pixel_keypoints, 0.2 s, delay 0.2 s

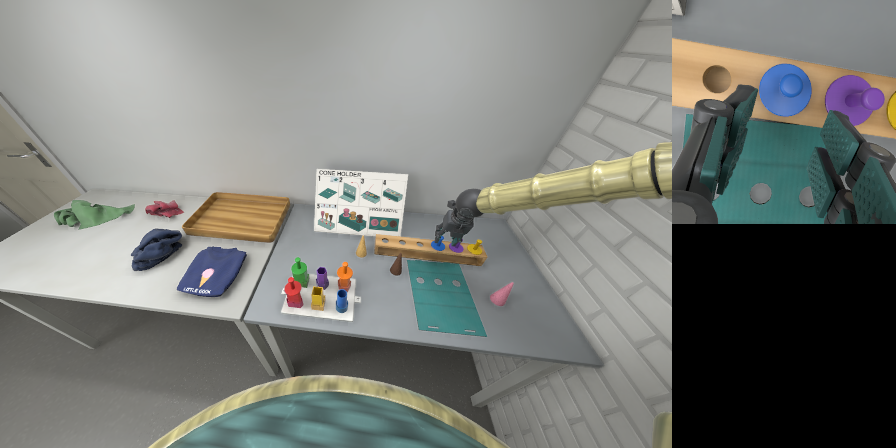R 427 52 868, 9 49 87, 96 18 -20, 50. Base. Camera 1569, 0 -75 -66

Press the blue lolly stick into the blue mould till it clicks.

R619495513 B500500500
